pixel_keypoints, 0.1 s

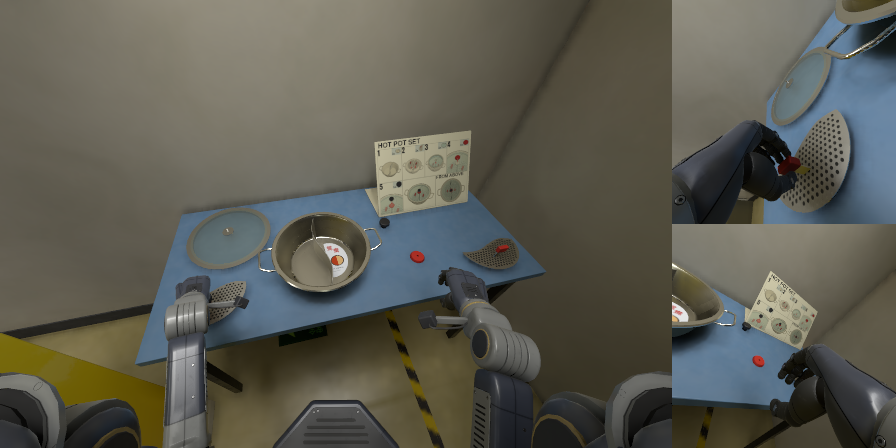R 272 169 592, 7 39 92, 18 -91 38, 30, tips 15 24 125, 21 70 125, 4 69 125, -12 70 122, -28 72 109. L -378 218 675, -33 60 73, 31 80 -51, 20, tips 15 -29 124, 21 -64 125, 4 -64 125, -13 -64 122, -28 -66 110. Base. Head 0 47. Camera 1490, 0 -68 -73

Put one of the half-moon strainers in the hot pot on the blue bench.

R627587500606612502606586498t500500500i500500500m500500500r500500500l500500500 L364586502368620505368604498t500498500i500504500m500505500r500505500l500506500 B500500500
